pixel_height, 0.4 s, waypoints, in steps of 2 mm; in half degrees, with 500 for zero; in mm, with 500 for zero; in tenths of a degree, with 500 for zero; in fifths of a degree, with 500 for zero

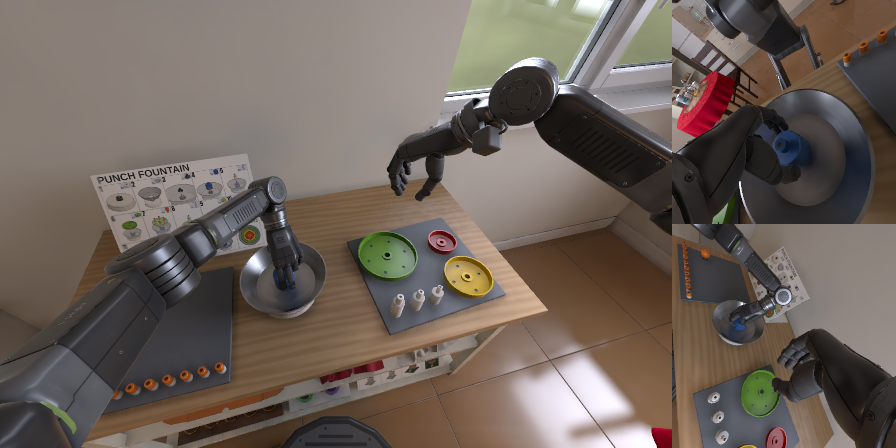R 140 327 399, -1 100 0, -87 -1 50, 23, tips 15 28 124, 21 65 125, 4 66 125, -12 66 121, -27 68 109. L -141 613 405, -1 100 0, -39 0 92, 61, tips 14 -9 125, 24 -85 125, 6 -85 125, -10 -41 59, -21 -40 54. Base. Head 0 46. Camera 1459, 0 72 69, 100 0 0

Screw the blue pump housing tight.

R408190566500500500501i500500501m500500500r500500500l500500500 L282273423501396500501t500501500i500500500m500499500r500500504l500501505 B500500500
